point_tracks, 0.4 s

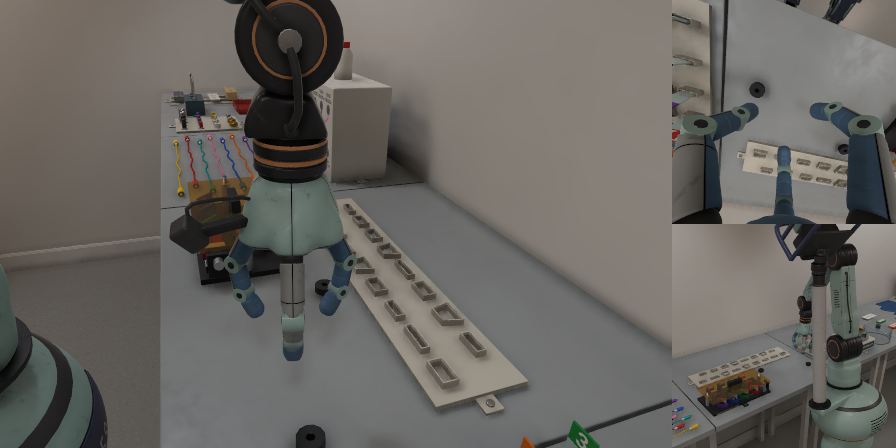R -42 90 433, -3 90 44, -10 -44 89, 66, tips 0 -41 146, 36 21 146, -35 21 146. Base. Camera 393, 3 -90 -43
0: (290.2, 202.1, 0.381)
1: (292.1, 346.1, 0.395)
2: (290.8, 290.1, 0.472)
3: (0.000, -0.041, 0.146)
4: (0.036, 0.021, 0.146)
5: (-0.035, 0.021, 0.146)
base: (0.000, 0.000, 0.000)

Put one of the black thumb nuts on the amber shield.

0: (305.4, 289.6, 0.370)
1: (305.1, 435.0, 0.383)
2: (305.0, 362.9, 0.461)
5: (-0.035, 0.021, 0.147)
